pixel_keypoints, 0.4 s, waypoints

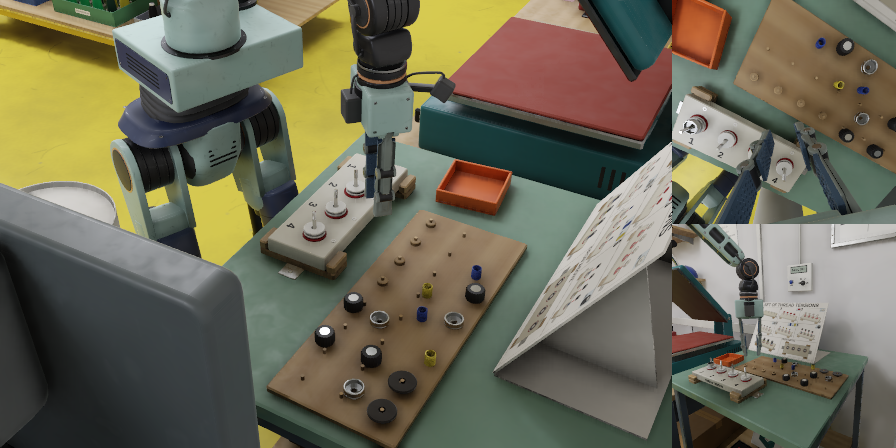R 60 -44 1142, 1 79 61, 23 60 -77, 34. Base. Camera 771, -1 -79 -61

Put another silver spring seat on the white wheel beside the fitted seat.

R546458398540550407547591402
